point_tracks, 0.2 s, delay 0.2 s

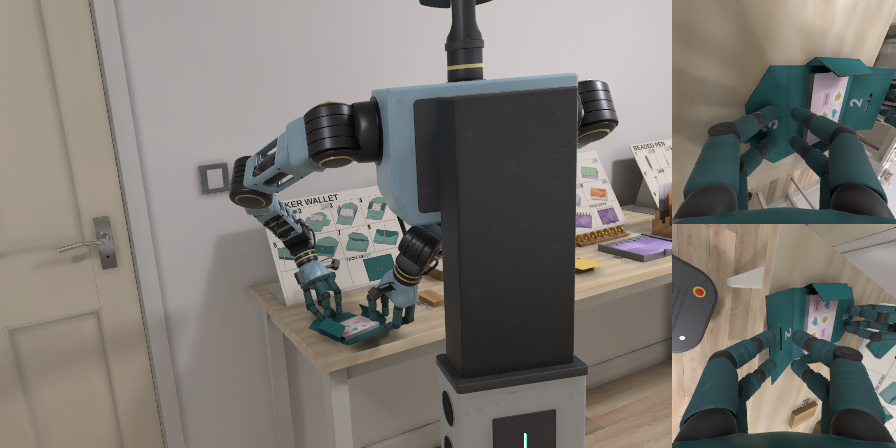R 108 211 1240, -27 76 60, -58 -62 53, 16, tips 19 -16 131, 19 16 131, -19 16 131, -19 -16 131. L -16 222 1405, 41 88 -23, 49 -42 -76, 12, tips 19 14 131, 19 -14 131, -19 -14 131, -19 14 131. Base. Camera 1350, -8 -97 -22
0: (402.2, 280.3, 1.168)
1: (388.9, 323.7, 1.230)
2: (378.9, 312.3, 1.249)
3: (0.019, -0.016, 0.131)
4: (0.019, 0.016, 0.131)
5: (-0.019, 0.016, 0.131)
6: (-0.019, -0.016, 0.131)
10: (309.6, 268.2, 1.432)
11: (331.8, 309.3, 1.393)
12: (325.6, 313.2, 1.417)
13: (0.019, 0.014, 0.131)
14: (0.019, -0.014, 0.131)
15: (-0.019, -0.014, 0.131)
16: (-0.019, 0.014, 0.131)
base: (0.000, 0.000, 0.000)

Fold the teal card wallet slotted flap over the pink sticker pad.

0: (387.2, 265.7, 1.196)
1: (374.2, 308.0, 1.260)
2: (365.5, 297.9, 1.277)
3: (0.019, -0.013, 0.130)
4: (0.019, 0.015, 0.131)
6: (-0.019, -0.012, 0.130)
10: (309.7, 270.1, 1.432)
11: (332.5, 310.8, 1.390)
12: (325.2, 315.4, 1.419)
13: (0.019, 0.015, 0.131)
14: (0.019, -0.021, 0.133)
15: (-0.019, -0.020, 0.133)
